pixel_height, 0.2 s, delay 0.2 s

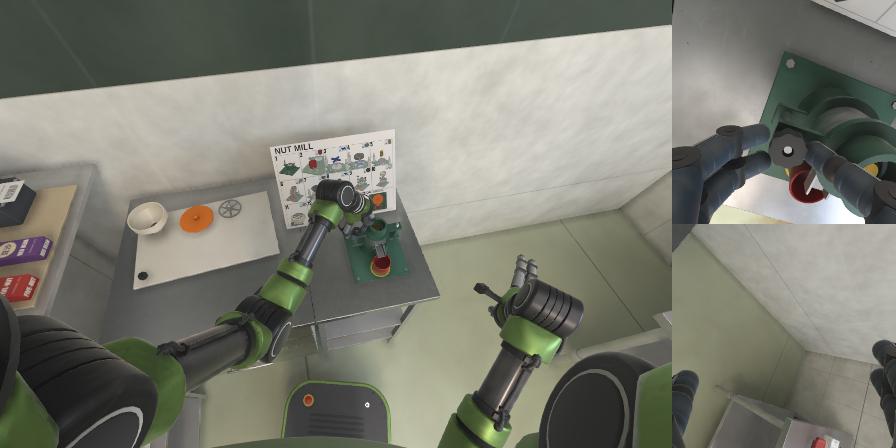R 414 671 258, 42 62 66, 34 -78 52, 126, tips 0 -75 146, 12 74 147, -12 74 147. L 64 785 486, 1 100 0, 89 -1 45, 24, tips 0 23 145, 12 -19 145, -12 -16 146. Base. Camera 918, 0 84 55, 100 0 0

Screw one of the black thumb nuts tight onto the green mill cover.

R508286246t500500500i500500500m500500500 L356230133501541499479t500484495i500511497m500511497 B500500500
